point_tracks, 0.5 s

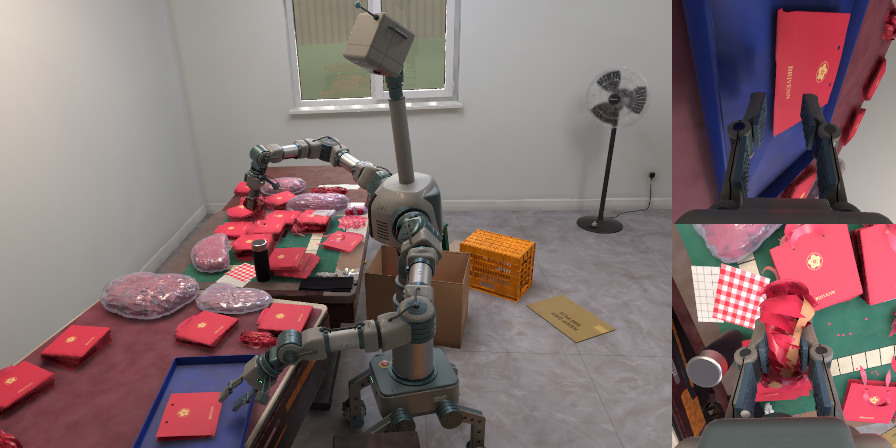R -343 -84 2123, -23 84 50, 36 -40 84, 22. L -265 444 1306, -71 66 22, -70 -63 -34, 32. Base. Camera 1028, -7 -91 -41
0: (255.8, 176.7, 2.064)
1: (248.8, 204.4, 2.106)
2: (253.9, 200.7, 2.141)
10: (262.3, 370.3, 1.279)
11: (221.9, 393.5, 1.297)
12: (237.6, 404.1, 1.314)
base: (0.000, 0.000, 0.000)

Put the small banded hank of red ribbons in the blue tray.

0: (256.0, 176.6, 2.064)
1: (248.9, 204.3, 2.106)
2: (253.8, 200.7, 2.140)
10: (280.1, 337.8, 1.243)
11: (238.4, 362.1, 1.262)
12: (254.3, 373.4, 1.279)
